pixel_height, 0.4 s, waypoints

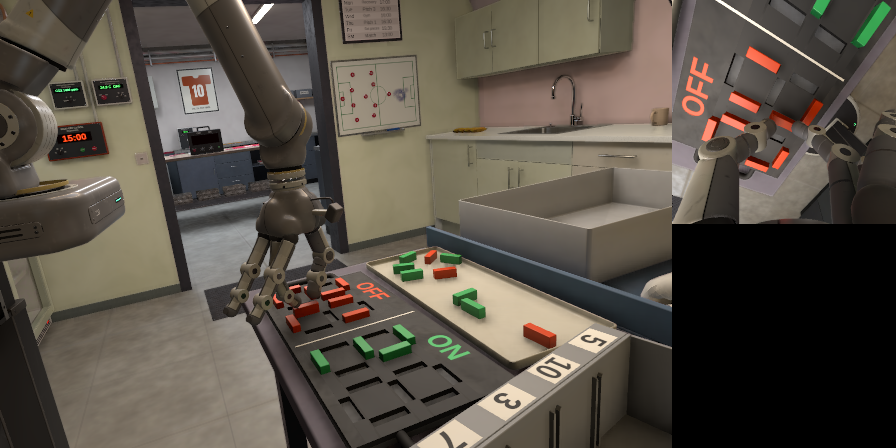R -87 279 681, 1 100 -3, -67 -2 -74, 20, tips 0 -23 176, 30 123 159, 0 21 178, -30 122 160. Camera 337, -3 24 97, 99 11 0

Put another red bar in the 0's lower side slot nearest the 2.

R303294049502551503499t500500500i500503498m500500500r500504496
